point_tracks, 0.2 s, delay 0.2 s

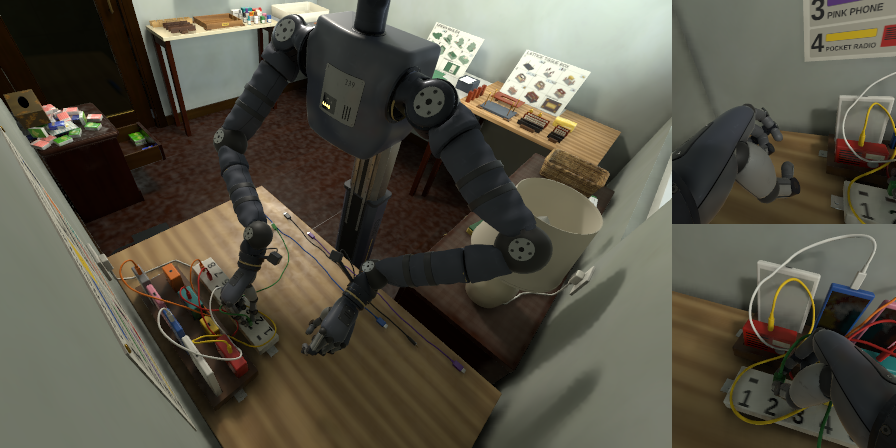R -227 248 822, 19 89 41, -73 41 -54, 0, tips 15 35 124, 17 54 126, 7 45 63, -10 42 56, -22 42 51. L -72 268 725, -72 60 36, 12 -41 91, 18, tips 17 -24 107, 17 -70 108, 6 -44 74, -10 -40 66, -21 -39 60. Base. Camera 856, 12 -68 -72
0: (231.9, 280.9, 0.773)
1: (250.3, 316.8, 0.827)
2: (243.5, 321.3, 0.816)
3: (0.015, 0.035, 0.124)
4: (0.017, 0.054, 0.126)
5: (0.007, 0.045, 0.063)
6: (-0.010, 0.042, 0.056)
7: (-0.022, 0.042, 0.051)
10: (341.7, 314.6, 0.681)
11: (305.1, 334.5, 0.742)
12: (301.7, 347.0, 0.708)
13: (0.017, -0.024, 0.107)
14: (0.017, -0.070, 0.108)
15: (0.006, -0.044, 0.074)
16: (-0.010, -0.040, 0.066)
17: (-0.021, -0.039, 0.060)
base: (0.000, 0.000, 0.000)

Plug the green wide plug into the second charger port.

0: (233.5, 280.3, 0.784)
1: (250.2, 317.7, 0.832)
2: (243.3, 321.8, 0.821)
3: (0.016, 0.045, 0.121)
4: (0.018, 0.043, 0.122)
6: (-0.011, 0.042, 0.056)
7: (-0.021, 0.041, 0.051)
10: (341.7, 314.4, 0.682)
11: (305.1, 334.4, 0.742)
12: (301.7, 346.7, 0.708)
